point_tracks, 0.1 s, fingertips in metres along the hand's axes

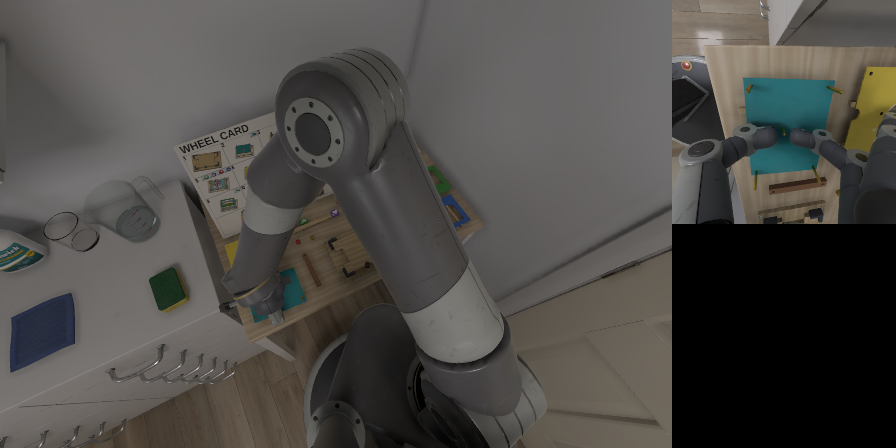R -175 198 842, -6 34 94, -39 -87 29, 13, tips 0 -20 158, 30 123 159, 0 17 160, -30 123 159. Base. Head 20 62. Camera 860, 0 -47 -88
0: (263.7, 289.7, 0.729)
1: (272.8, 301.5, 0.837)
2: (268.7, 289.9, 0.846)
3 thumb: (0.000, -0.020, 0.158)
4 index: (0.030, 0.123, 0.159)
5 middle: (0.000, 0.017, 0.160)
6 ring: (-0.030, 0.123, 0.159)
base: (0.000, 0.000, 0.000)
head: (0.354, 1.085)

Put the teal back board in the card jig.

0: (264.0, 289.8, 0.733)
1: (273.0, 301.5, 0.841)
2: (269.0, 290.0, 0.851)
4 index: (0.030, 0.125, 0.156)
6 ring: (-0.030, 0.125, 0.156)
